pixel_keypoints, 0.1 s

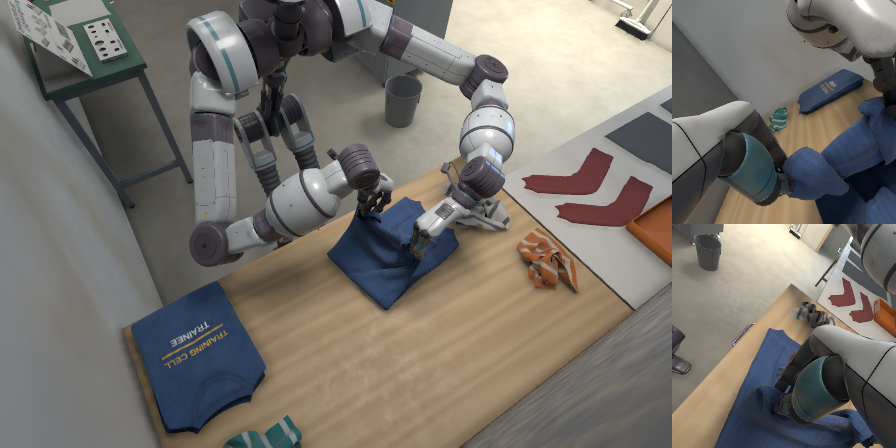R 94 -44 1201, -18 65 74, 80 -34 50, 2, tips 21 47 153, 29 69 154, 6 68 154. L 222 67 1125, -23 71 67, 71 -35 61, 0, tips 20 -42 153, 25 -64 155, 5 -60 155. Base. Camera 1971, 0 -56 -83

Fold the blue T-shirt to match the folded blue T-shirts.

R549427524536473522540471519t504530488i500483493m500490495 L605483525589529521585533521t505470489i504520492m501509495
